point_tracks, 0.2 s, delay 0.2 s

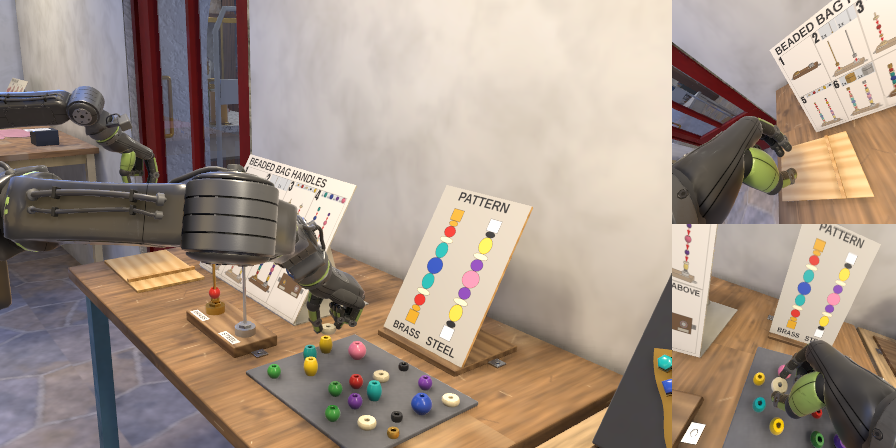R -12 169 1105, -17 84 52, 89 -10 44, 11, tips 15 29 124, 15 65 125, 6 44 70, -10 41 62, -21 40 56. L -443 -76 1474, -1 96 28, -60 22 -77, 25, tips 15 -27 125, 23 -67 125, 6 -66 126, -10 -40 66, -21 -39 60. Base. Camera 547, 2 -96 -27
0: (340.0, 266.2, 1.042)
1: (319.7, 324.6, 1.098)
2: (336.1, 321.6, 1.111)
3: (0.015, 0.029, 0.124)
4: (0.015, 0.065, 0.125)
5: (0.006, 0.044, 0.070)
6: (-0.010, 0.041, 0.062)
7: (-0.021, 0.040, 0.056)
10: (134.5, 136.3, 1.441)
11: (130.3, 191.1, 1.457)
12: (146.7, 187.6, 1.492)
13: (0.015, -0.027, 0.125)
14: (0.023, -0.067, 0.125)
15: (0.006, -0.066, 0.126)
16: (-0.010, -0.040, 0.066)
17: (-0.021, -0.039, 0.060)
base: (0.000, 0.000, 0.000)

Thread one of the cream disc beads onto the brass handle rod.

0: (309.3, 223.8, 1.098)
1: (297.0, 280.5, 1.159)
2: (307.8, 279.4, 1.166)
3: (0.015, 0.032, 0.124)
4: (0.015, 0.061, 0.124)
5: (0.006, 0.044, 0.071)
10: (134.5, 136.3, 1.442)
11: (130.3, 191.1, 1.458)
12: (146.8, 187.6, 1.493)
15: (0.006, -0.067, 0.125)
17: (-0.021, -0.039, 0.059)
